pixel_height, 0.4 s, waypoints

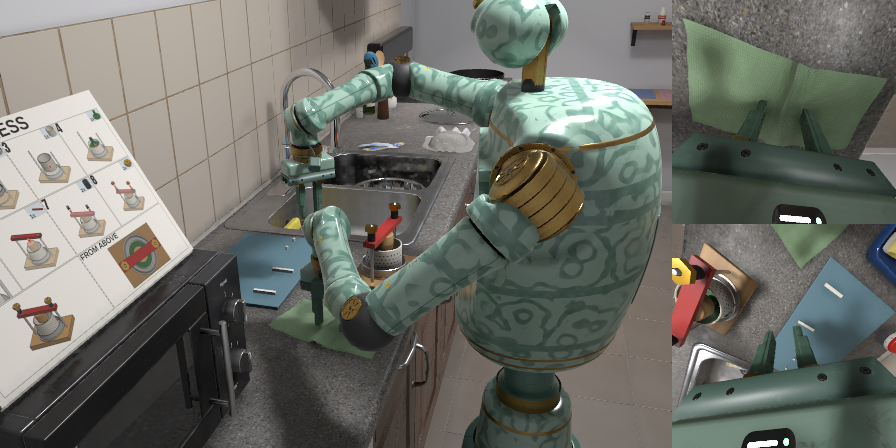R -78 540 1359, 0 100 0, -89 0 -45, 25. L -36 706 1150, 0 100 -1, 87 0 -50, 48. Base. Camera 726, -1 39 92, 100 4 0

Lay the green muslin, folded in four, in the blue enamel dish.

R309209185 L330322017 B500500500
